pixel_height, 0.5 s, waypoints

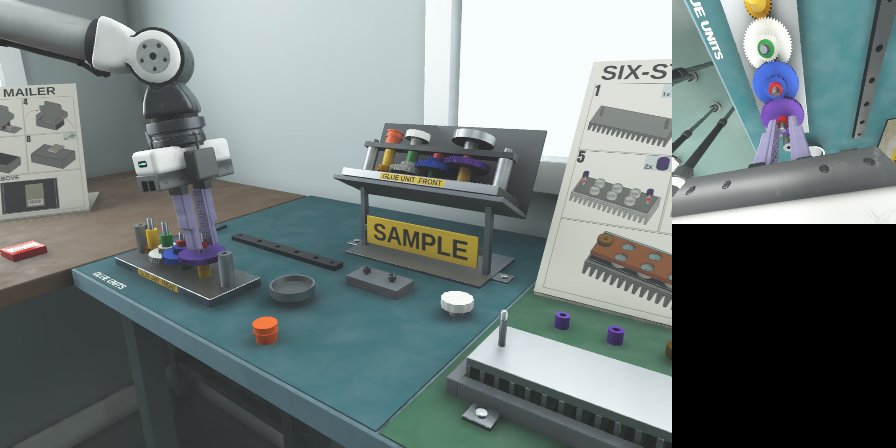R -183 201 595, 11 99 -9, 62 0 79, 15. Base. Camera 269, -1 30 95, 100 4 0

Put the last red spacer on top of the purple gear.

R201240064500501501515 B500500500
